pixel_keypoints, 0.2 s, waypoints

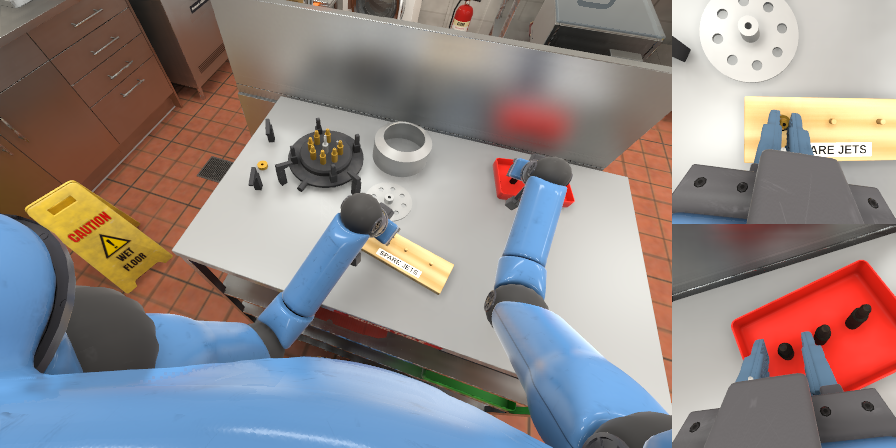R 529 -147 850, 31 -18 94, 90 38 -22, 39. L 118 14 745, 33 15 93, 74 58 -35, 11. Base. Camera 1606, 0 -51 -86

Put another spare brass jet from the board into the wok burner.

R696422497 L536495495549509499543503494 B500499500
